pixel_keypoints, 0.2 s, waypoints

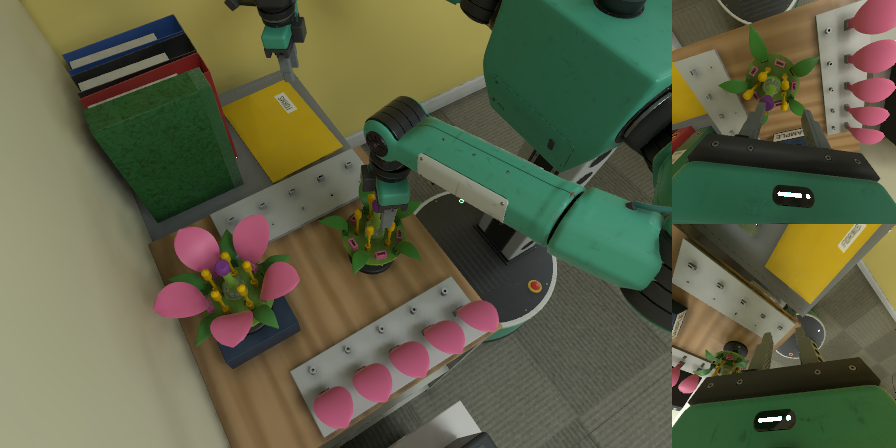R -96 -329 913, 10 49 87, 16 -87 47, 34. L 87 -30 785, 1 50 87, 9 86 -50, 54. Base. Camera 1716, -1 -50 -87

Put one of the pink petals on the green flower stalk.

R442192499452281500457255499 L586446483571536479578471490 B500500500
